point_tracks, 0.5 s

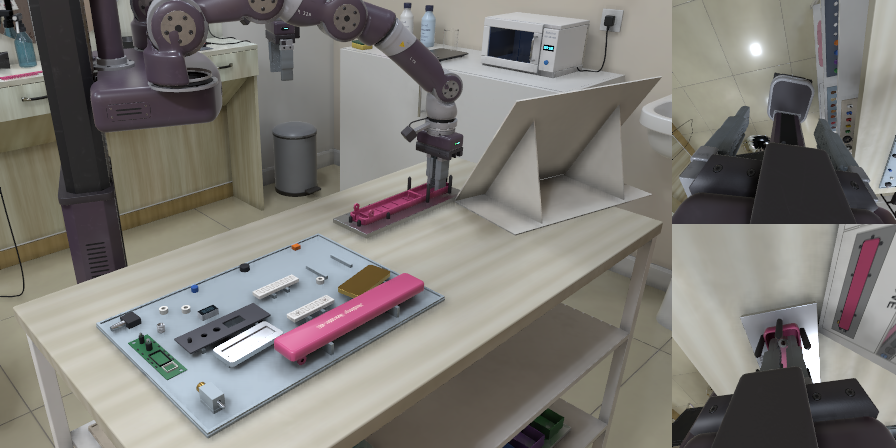R 228 -92 1438, 0 90 43, 67 32 -67, 12. L -135 -377 1560, 0 90 43, 34 41 -85, 94. Base. Camera 572, 0 -90 -43
0: (439.3, 131.6, 1.387)
1: (430.0, 180.6, 1.449)
2: (440.9, 184.5, 1.428)
10: (278.4, 19.4, 1.508)
11: (286.6, 74.9, 1.512)
12: (274.3, 65.5, 1.609)
base: (0.000, 0.000, 0.000)

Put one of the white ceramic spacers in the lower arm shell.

0: (438.9, 132.7, 1.387)
1: (427.1, 180.7, 1.454)
2: (443.2, 186.5, 1.423)
10: (278.3, 19.4, 1.508)
11: (286.5, 74.9, 1.512)
12: (274.3, 65.5, 1.608)
